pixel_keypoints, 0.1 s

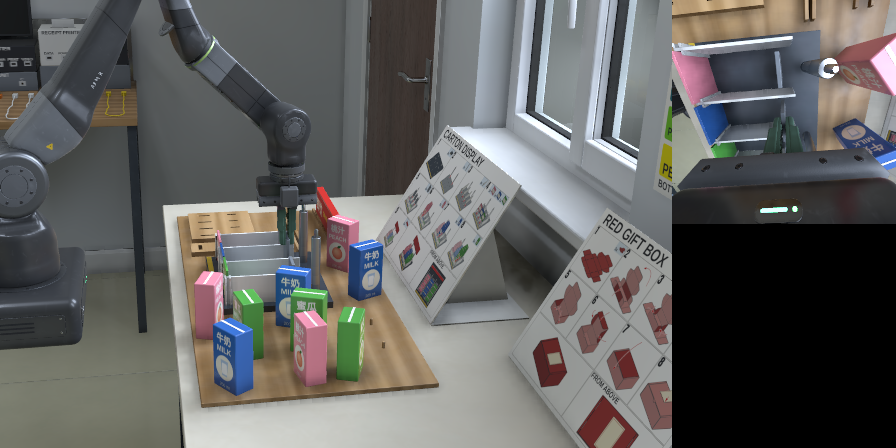R -96 26 1827, -2 94 35, 98 -5 19, 5. Base. Camera 1575, 2 -94 -35

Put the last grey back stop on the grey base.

R450435501445522501454522501 B500500500
